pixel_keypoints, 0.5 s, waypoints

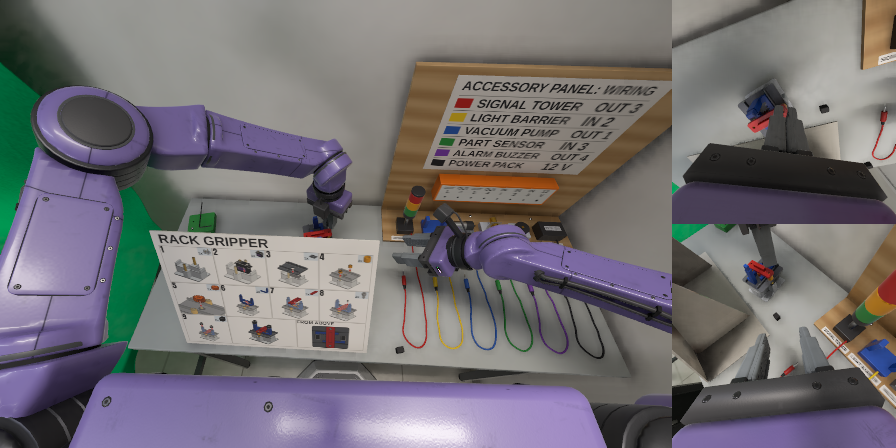R 157 58 616, -59 5 80, 55 -71 45, 43. L -15 -7 699, 0 54 84, 86 42 -27, 6. Base. Head 1 58. Camera 1538, 0 -54 -84

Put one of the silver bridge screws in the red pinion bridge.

L492457521497502519491498516 B500500500
